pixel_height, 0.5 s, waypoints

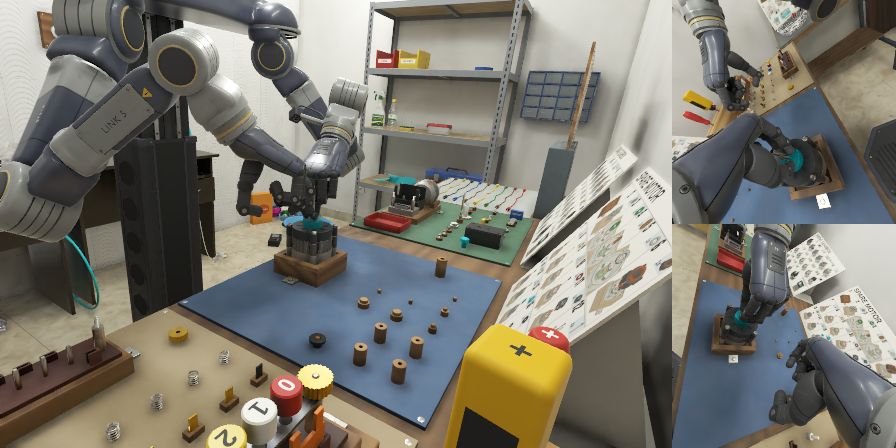R -79 178 547, 0 100 0, 92 0 38, 23, tips 16 21 106, 17 74 108, 6 44 74, -10 40 66, -21 39 60. L -32 209 697, 0 100 0, 38 0 92, 6, tips 15 -33 124, 23 -54 125, 7 -54 124, -10 -40 64, -21 -39 58. Base. Camera 332, 2 32 95, 100 -6 0

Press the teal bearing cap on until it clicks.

R275217154500500500501t500500500i500501499m500500500r500500500l500500499 L311215115500500500494t501492499i501500500m499500499r500500500l501500499 B500500500
